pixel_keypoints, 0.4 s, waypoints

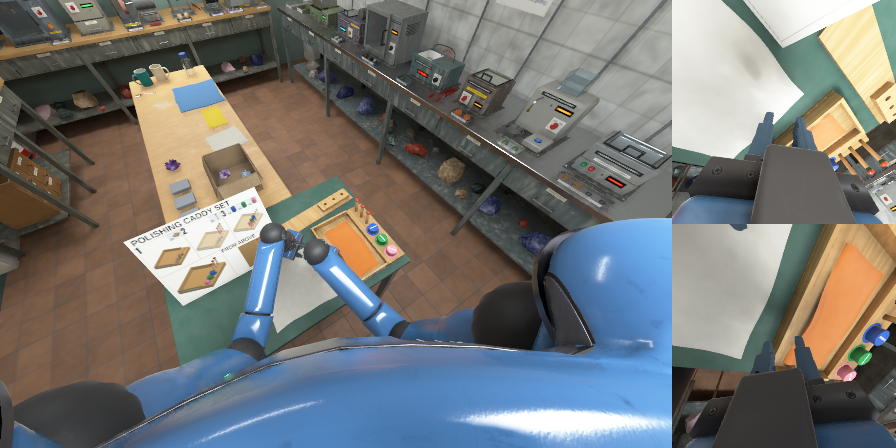R -11 152 833, 19 33 92, 36 -90 25, 31. L -137 102 866, 21 31 93, 35 -91 22, 30. Base. Head -12 57. Camera 869, 0 -54 -84

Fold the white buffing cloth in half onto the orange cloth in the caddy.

R485546510490570502492546514 L443541476456542485453566472 B500500500
